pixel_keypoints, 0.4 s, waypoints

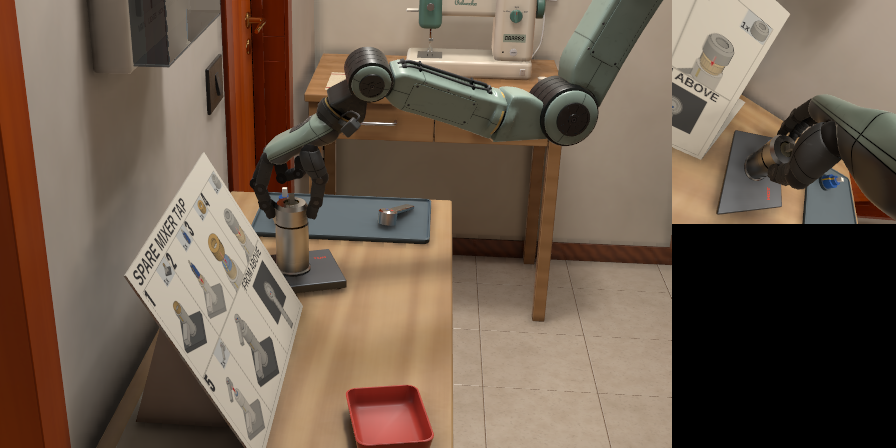R -74 -28 1683, -1 91 40, -98 -8 16, 47, tips 20 23 149, 31 89 150, 8 90 149, -13 50 70. Base. Camera 790, 0 -91 -41

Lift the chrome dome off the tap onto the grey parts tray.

R455320489471425490441422489t503536490i498482496m500483495r500501497 B500500500
